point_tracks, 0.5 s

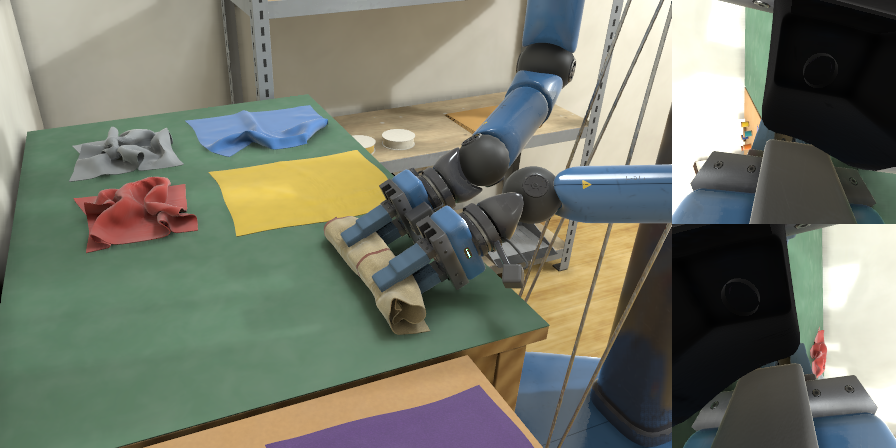R 28 28 906, -84 54 -3, -43 -69 -58, 19. L 69 84 811, -84 54 -3, 43 69 58, 25. Base. Camera 1312, -2 -86 -50
0: (423.3, 197.6, 0.910)
1: (359.9, 251.3, 0.918)
2: (348.8, 233.1, 0.895)
10: (465.3, 237.0, 0.814)
11: (394.9, 298.0, 0.824)
12: (381.7, 276.1, 0.798)
base: (0.000, 0.000, 0.000)

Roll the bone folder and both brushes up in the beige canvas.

0: (420.1, 191.4, 0.903)
1: (362.3, 253.2, 0.922)
2: (342.4, 224.8, 0.885)
10: (462.5, 228.5, 0.808)
11: (397.7, 297.3, 0.825)
12: (376.8, 267.6, 0.789)
